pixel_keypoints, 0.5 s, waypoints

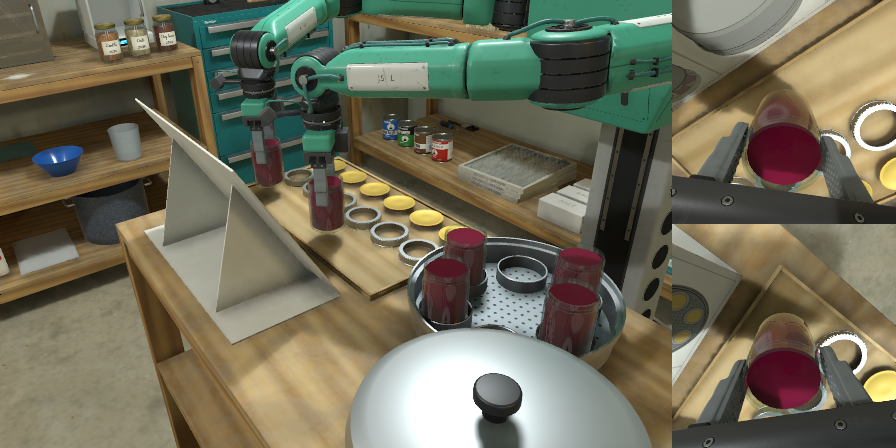R -147 -154 1185, 5 87 49, 15 -49 86, 65. L -18 -61 1005, 5 88 48, 15 -48 87, 65. Base. Camera 1326, -5 -87 -49

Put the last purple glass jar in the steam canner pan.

R480252369481360376488339377 L524298356529397366523426365 B500500500
